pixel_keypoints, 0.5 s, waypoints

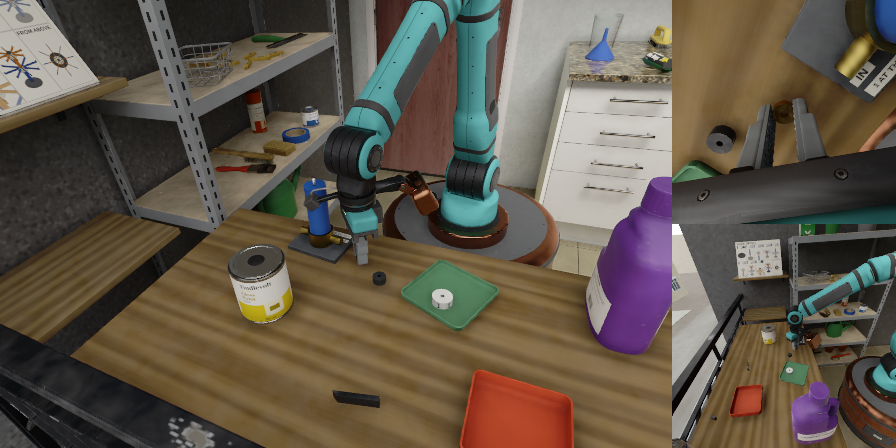R 50 61 821, 9 82 57, -22 -54 81, 18. Camera 542, -9 -82 -57

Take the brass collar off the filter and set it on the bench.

R520476508526556510522542504
